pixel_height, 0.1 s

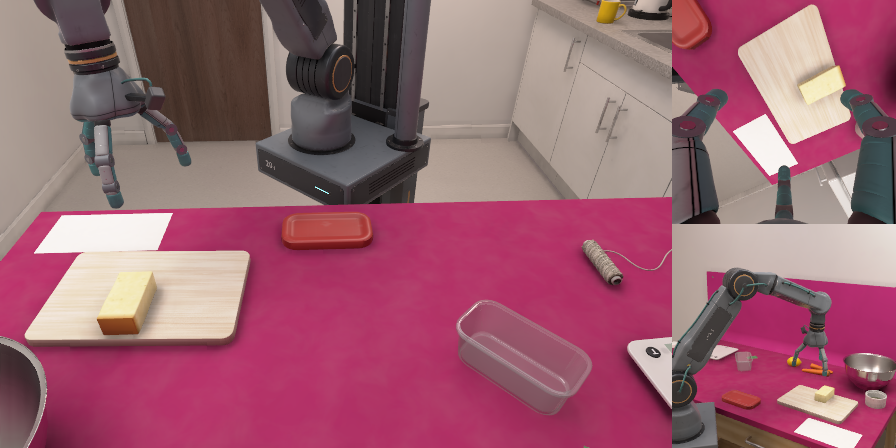R -295 342 602, 9 99 -7, -83 3 -56, 137, tips 0 -76 147, 66 38 147, -66 38 147. Camera 541, 0 58 81, 100 0 0

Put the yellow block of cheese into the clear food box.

R115203175511475530501t500500500i500500500m500500500
